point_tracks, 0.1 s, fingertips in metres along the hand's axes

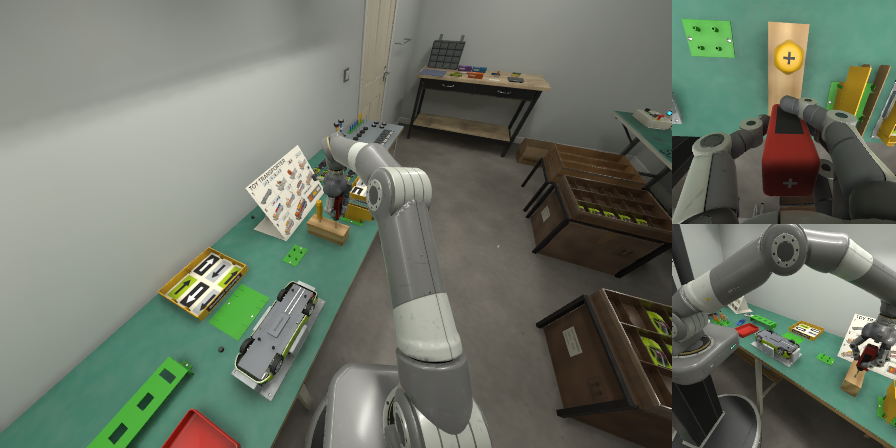R -1 -61 950, 0 71 71, 45 -63 63, 36, tips 0 -27 175, 30 3 176, 0 31 178, -30 4 176. Base. Camera 812, 0 -70 -71
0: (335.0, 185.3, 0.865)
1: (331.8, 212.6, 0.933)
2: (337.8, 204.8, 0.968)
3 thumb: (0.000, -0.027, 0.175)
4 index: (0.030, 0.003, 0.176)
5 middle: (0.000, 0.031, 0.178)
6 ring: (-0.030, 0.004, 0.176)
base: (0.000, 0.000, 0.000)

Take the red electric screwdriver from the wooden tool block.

0: (334.3, 176.9, 0.831)
1: (332.0, 204.7, 0.903)
2: (336.5, 199.1, 0.929)
3 thumb: (0.000, -0.005, 0.166)
4 index: (0.030, -0.003, 0.173)
5 middle: (0.000, 0.008, 0.171)
6 ring: (-0.030, -0.001, 0.174)
